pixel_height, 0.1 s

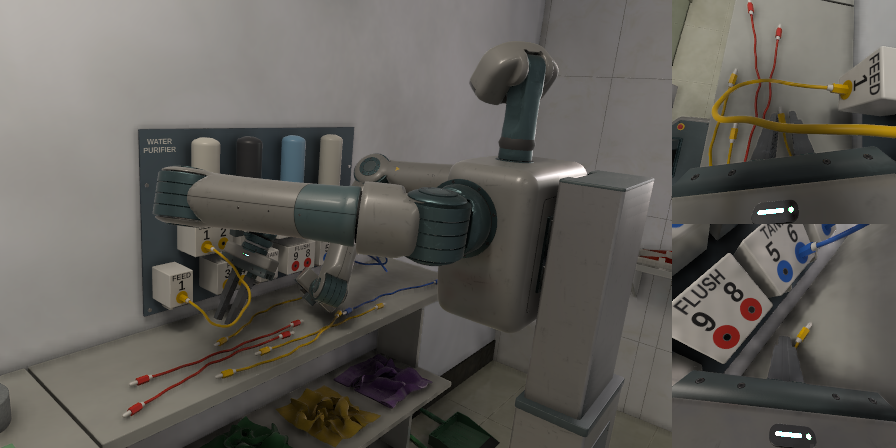R -52 569 1449, -27 35 90, 74 67 -4, 0. L -224 525 1129, -33 89 -32, -87 -16 46, 21. Camera 590, 2 25 97, 100 -6 0

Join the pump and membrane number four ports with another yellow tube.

R314292021501500500500 L224317063
